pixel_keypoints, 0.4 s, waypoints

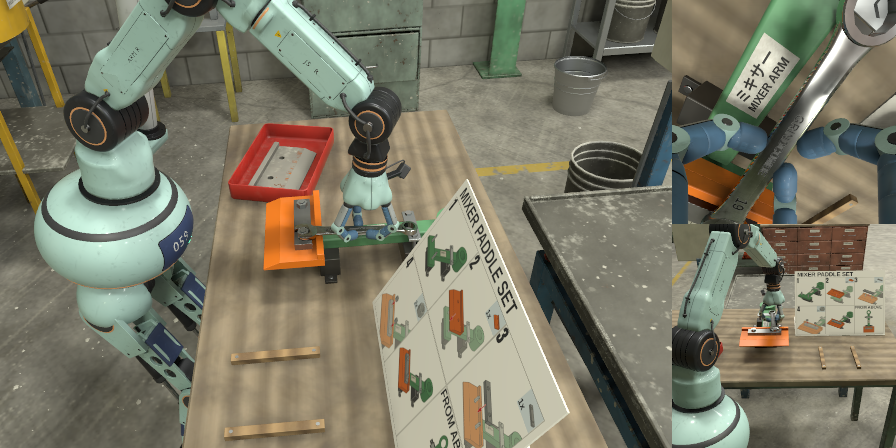R 46 22 1090, -7 79 61, 15 62 -77, 23, tips 0 -22 131, 15 10 129, -16 10 129. Base. Camera 783, -4 -78 -62

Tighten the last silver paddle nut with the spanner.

R531434498523507492525519505t500507498i495496499m504496499
